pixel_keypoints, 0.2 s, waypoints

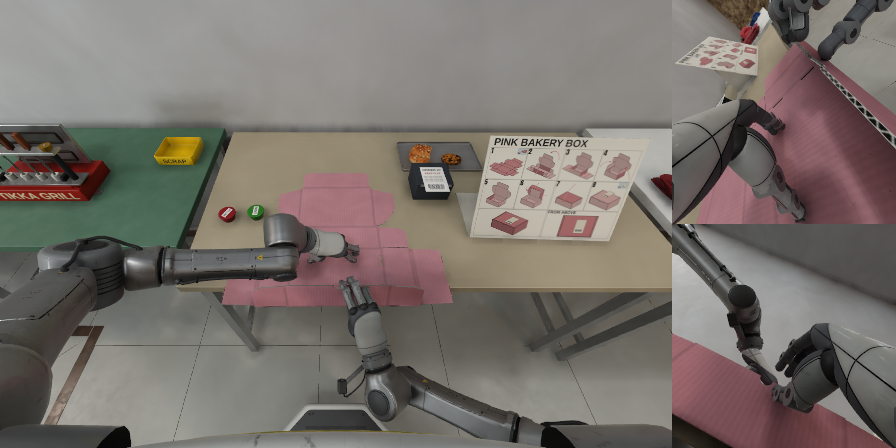R 26 159 693, -29 -56 78, -5 -80 -60, 21, tips 16 35 133, 25 72 135, 7 72 135, -11 43 72. L -9 103 829, 1 40 91, -99 13 -5, 104, tips 8 12 132, 25 -112 135, 7 -113 135, -11 -44 72. Base. Head 0 52. Camera 731, 0 -62 -79

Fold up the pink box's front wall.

R535672476516619487515596480t498490501i500503500m500503500r500499499 L494535513475559511514552511t501491503i503512503r500501500 B500500500
